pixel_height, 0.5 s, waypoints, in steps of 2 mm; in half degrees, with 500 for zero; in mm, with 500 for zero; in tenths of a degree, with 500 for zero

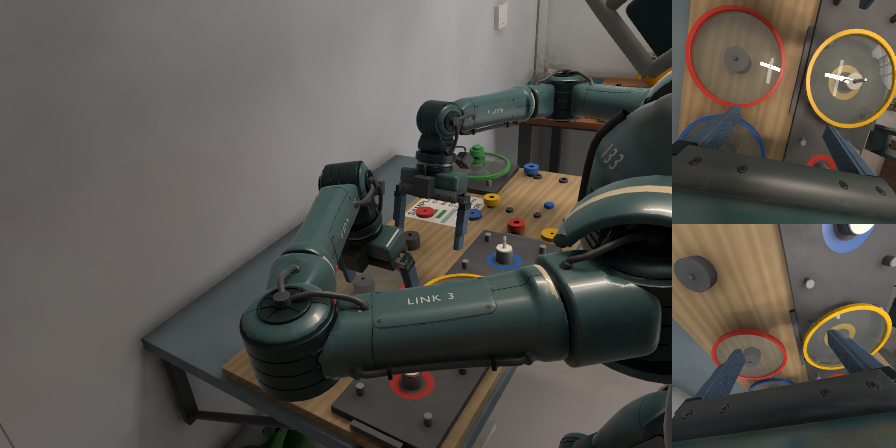R 108 512 859, -16 96 -22, 80 0 -60, 110. L 12 513 724, 17 96 22, 81 -1 -59, 110. Base. Camera 1478, -6 48 88, 99 12 0

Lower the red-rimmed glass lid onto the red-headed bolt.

R385240467500500500500 L337283467501500500500 B500500500
